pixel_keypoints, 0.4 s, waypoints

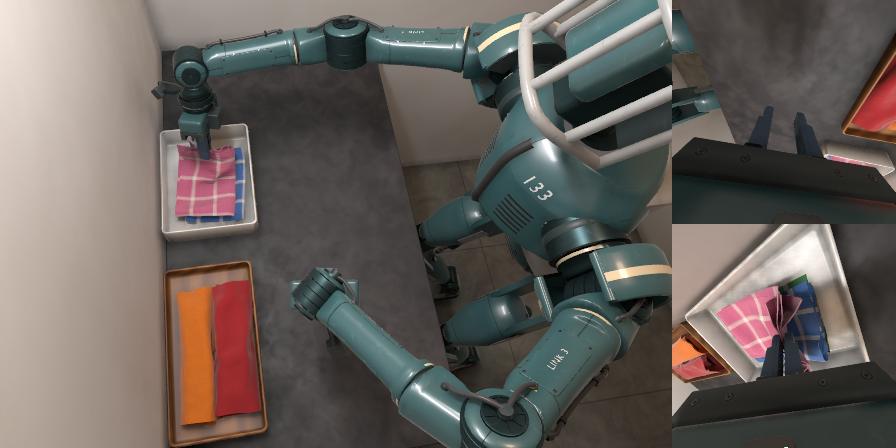R -284 -157 1136, -4 67 74, 12 -73 67, 4. L -11 131 952, 7 15 99, -100 2 7, 30. Camera 1063, 6 -42 -91

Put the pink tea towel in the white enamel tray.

R362322503369395504371387501
